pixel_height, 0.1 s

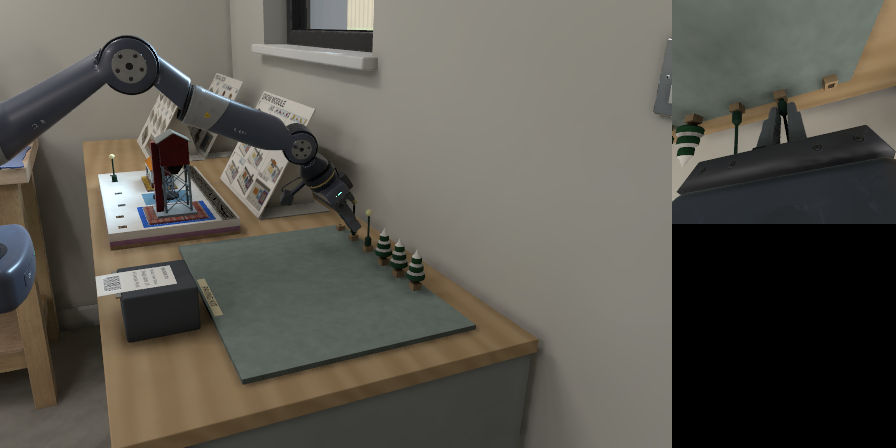R 42 405 1163, 51 83 22, -41 0 91, 13. Base. Camera 452, 0 33 94, 100 -1 0

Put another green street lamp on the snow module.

R347210074500500500496 B500500500
